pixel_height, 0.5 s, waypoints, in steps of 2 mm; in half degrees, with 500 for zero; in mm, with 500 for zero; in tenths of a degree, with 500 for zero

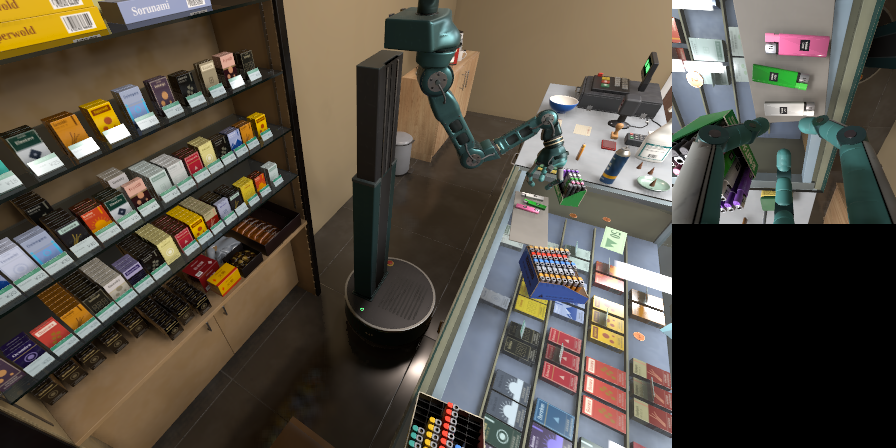R 755 753 1034, 3 100 2, -50 -1 87, 41, tips 0 -29 153, 25 14 152, -25 14 152. Base. Camera 1826, -3 67 74, 100 5 0

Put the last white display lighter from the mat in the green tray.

R533196509497501503501t500500500i500500500m500500500
